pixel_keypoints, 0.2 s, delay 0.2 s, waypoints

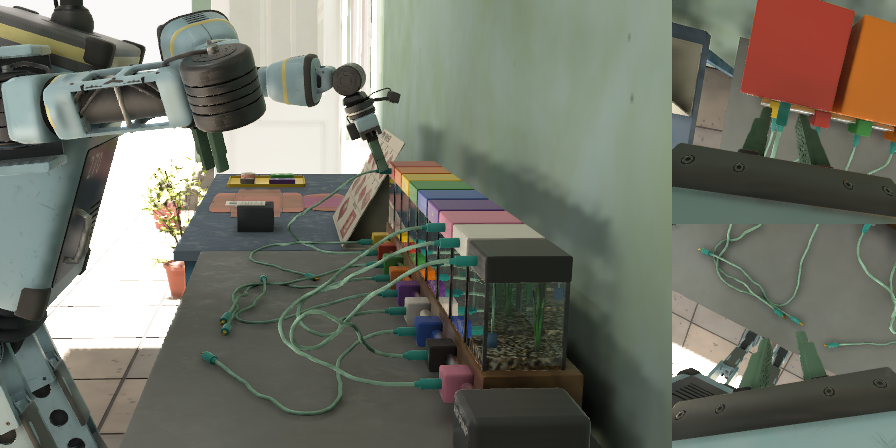R -205 -103 1471, 19 91 37, 69 15 -71, 30. L 105 -136 1995, 36 91 20, 6 19 -98, 30. Base. Camera 1294, 1 -98 -19

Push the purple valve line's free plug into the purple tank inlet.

R373340537380433538400437543 L510315497531390497528387497 B500500500
